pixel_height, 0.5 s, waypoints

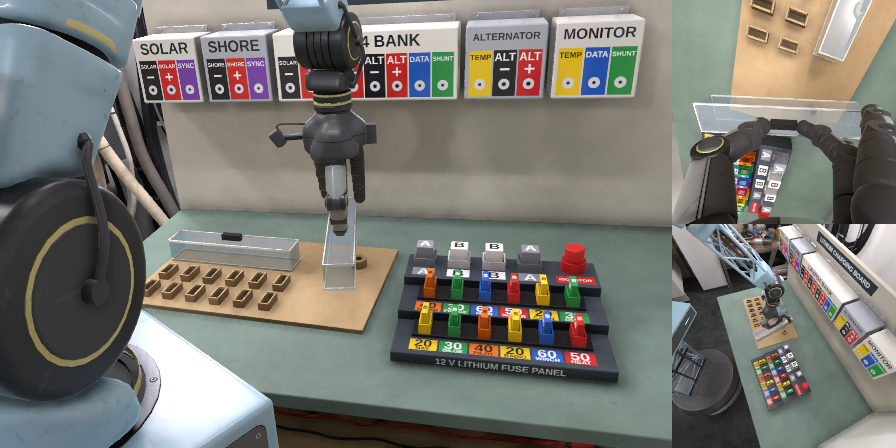R -17 381 885, 0 100 0, 5 0 100, 34, tips 0 -30 175, 30 107 171, 0 27 177, -30 95 177. Camera 527, -3 41 91, 100 6 0

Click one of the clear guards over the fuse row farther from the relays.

R400220163500435500486t500513496m500480494r500500500
